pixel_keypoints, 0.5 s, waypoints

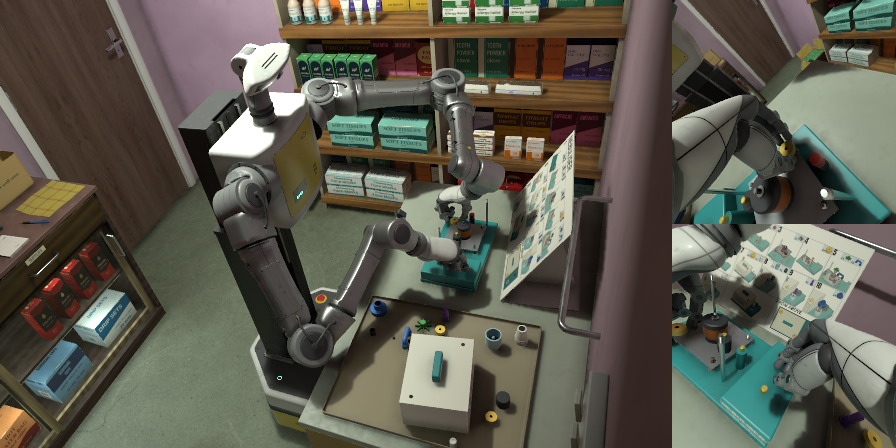R 310 108 1500, 31 52 80, 95 -8 -32, 5, tips 17 40 134, 26 61 136, 7 61 135, -11 44 71. L 357 -16 1649, 17 74 65, 79 29 -54, 24, tips 15 -31 134, 25 -70 135, 7 -71 135, -11 -44 65. Base. Camera 1168, -18 -74 -65

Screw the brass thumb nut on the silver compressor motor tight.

R606531506605563507618563506t500500501i500499499m501518508r500500500 L617444500625487508609495491t500501500i500499500m500499500r500500504 B500500500
